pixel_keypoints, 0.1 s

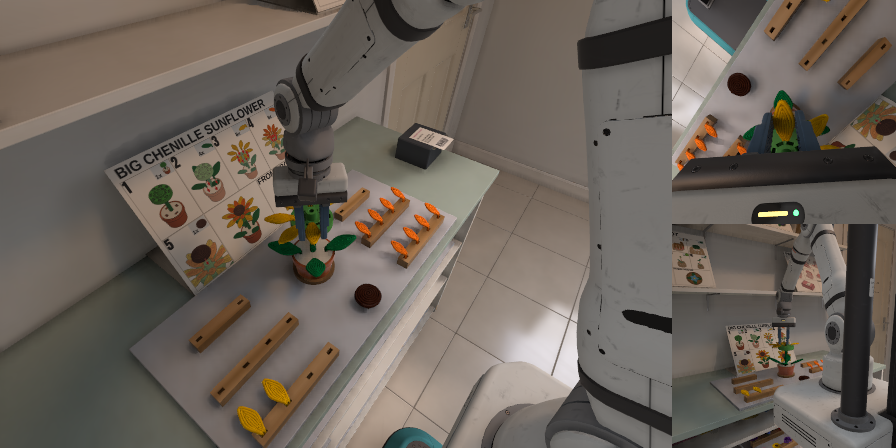R -40 13 603, 0 77 63, -99 8 -10, 27. Base. Camera 644, 2 -70 -71

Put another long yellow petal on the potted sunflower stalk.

R475414512483502508472503513
